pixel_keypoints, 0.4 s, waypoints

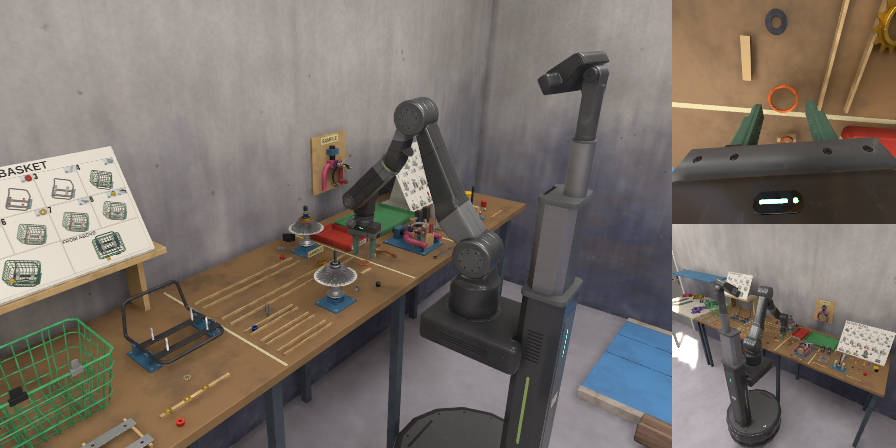R 100 104 1783, 1 93 38, -86 -18 47, 52. Base. Camera 812, -1 -93 -38

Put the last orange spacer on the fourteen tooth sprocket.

R527508506 B500500500
